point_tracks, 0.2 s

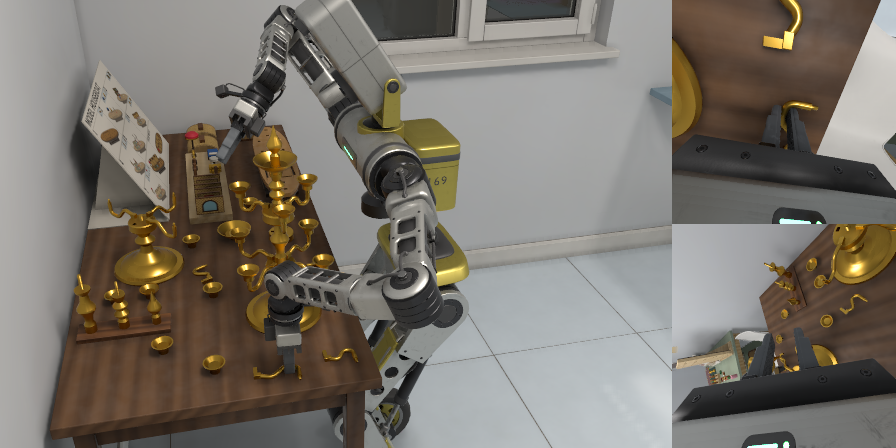R -251 -152 1546, -48 87 -14, -6 13 99, 28. L -96 287 1418, 1 87 50, 14 49 -86, 10. Base. Camera 1743, -1 -87 -50
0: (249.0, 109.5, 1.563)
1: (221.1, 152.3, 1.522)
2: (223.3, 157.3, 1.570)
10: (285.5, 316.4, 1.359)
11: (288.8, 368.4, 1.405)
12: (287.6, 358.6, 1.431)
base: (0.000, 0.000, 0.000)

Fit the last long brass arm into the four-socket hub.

10: (285.5, 315.2, 1.357)
11: (288.6, 365.7, 1.408)
12: (287.8, 359.1, 1.426)
